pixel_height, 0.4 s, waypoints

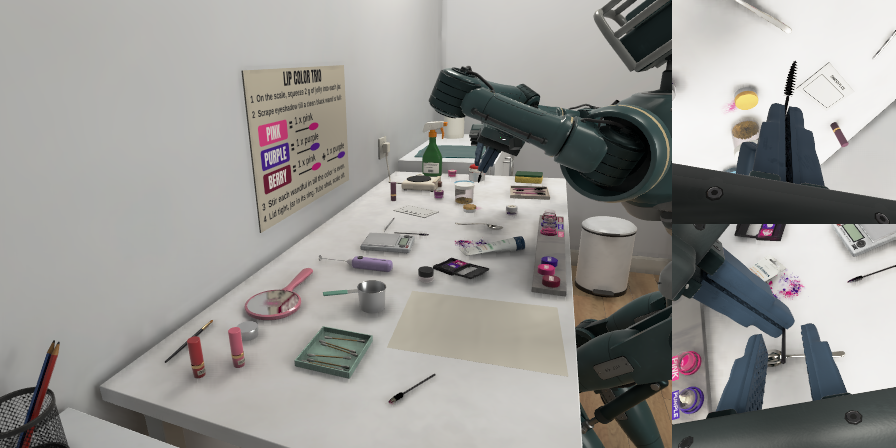R 404 274 1289, -37 64 -67, -87 1 49, 28. L 393 284 1258, -30 87 39, -91 -38 14, 2. Base. Camera 458, -2 32 95, 100 5 0

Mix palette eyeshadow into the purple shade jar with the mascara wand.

R483160184500500500472 L483166173500500500498 B500500500
